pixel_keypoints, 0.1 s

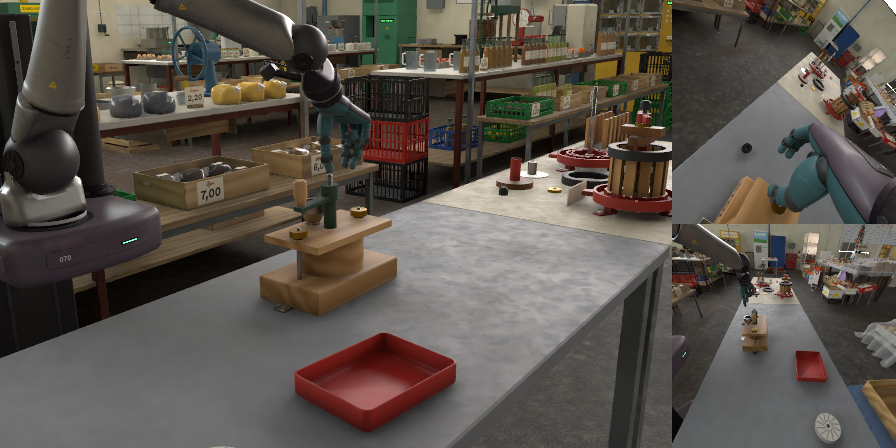R 6 -110 1260, 2 96 28, 57 -24 78, 46, tips 15 17 124, 24 77 126, 6 77 125, -10 40 66, -22 39 59. Base. Camera 446, -1 -96 -28

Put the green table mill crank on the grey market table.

R496283441485393440509384445t500500500i500501500m500500500r500500499l500500500 B500500500
